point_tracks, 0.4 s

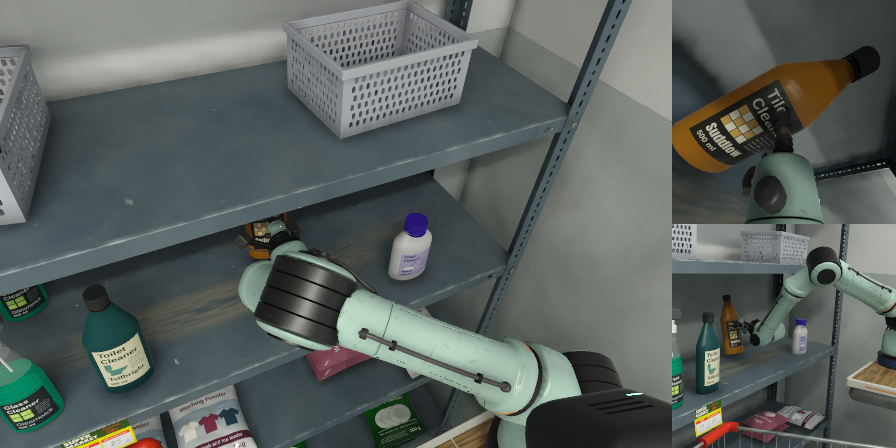R -147 -28 1109, -39 -64 66, 23 -76 -60, 0. Camera 1810, 5 -73 -69
0: (284.9, 247.6, 1.030)
1: (266.0, 213.5, 1.115)
2: (267.4, 206.3, 1.103)

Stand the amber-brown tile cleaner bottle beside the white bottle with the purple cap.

0: (288.2, 248.6, 1.027)
1: (268.5, 214.1, 1.111)
2: (270.0, 206.9, 1.099)
